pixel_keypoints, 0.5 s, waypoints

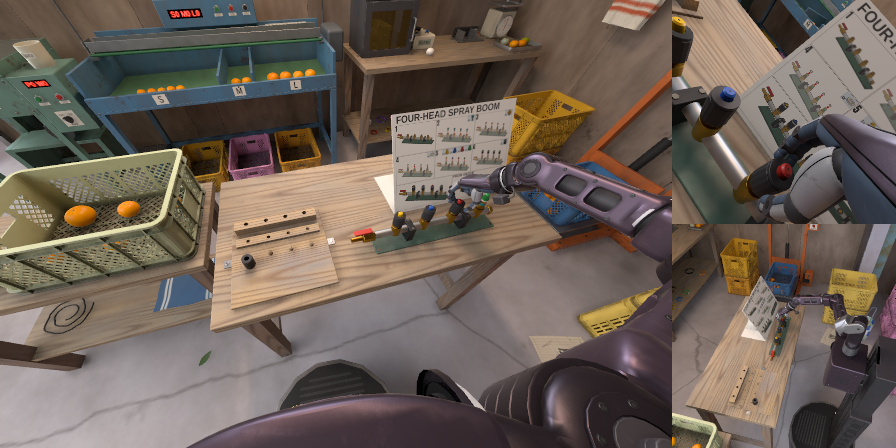R 349 -57 632, 1 62 79, -53 -67 53, 35, tips 12 16 105, 20 63 105, 6 63 105, -9 33 55, -18 33 49. Base. Head -9 52. Camera 567, 0 -61 -79

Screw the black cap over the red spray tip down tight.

R643417501629471519613466485t500506500i499497500m500491500r500500500l500500501 B500500500
